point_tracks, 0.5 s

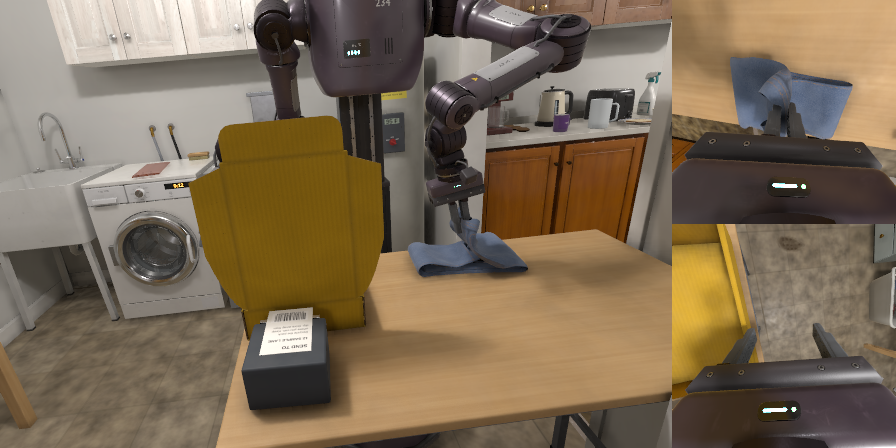R -245 44 824, -13 99 5, -99 -12 -6, 81. L 287 5 853, 29 89 36, -96 28 8, 8. Base. Camera 436, -8 -93 -35
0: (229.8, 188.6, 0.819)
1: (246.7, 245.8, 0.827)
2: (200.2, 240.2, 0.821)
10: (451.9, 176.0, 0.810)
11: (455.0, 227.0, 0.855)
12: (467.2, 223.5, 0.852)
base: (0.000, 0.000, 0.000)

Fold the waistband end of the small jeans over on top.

0: (229.8, 188.6, 0.819)
1: (246.8, 245.7, 0.828)
2: (200.2, 240.2, 0.822)
10: (432.8, 190.5, 0.822)
11: (445.6, 237.4, 0.867)
12: (456.1, 233.0, 0.862)
